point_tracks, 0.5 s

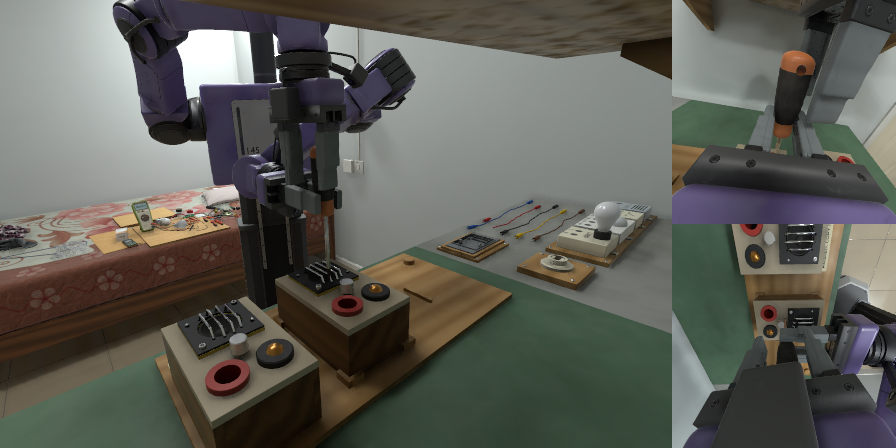R -35 -64 467, 4 95 32, -76 -18 63, 54. L -17 -34 498, 63 28 -72, -77 22 -59, 29. Camera 1184, -4 -95 -32
0: (303.9, 82.6, 0.429)
1: (329.6, 179.2, 0.444)
2: (291.5, 174.1, 0.491)
10: (280.8, 183.8, 0.585)
11: (309.7, 202.8, 0.484)
12: (336.0, 196.7, 0.513)

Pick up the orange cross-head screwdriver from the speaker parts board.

0: (317.3, 83.0, 0.448)
1: (341.0, 176.0, 0.462)
2: (302.9, 171.2, 0.508)
10: (280.9, 183.7, 0.585)
11: (317.9, 200.8, 0.492)
12: (328.7, 198.3, 0.504)
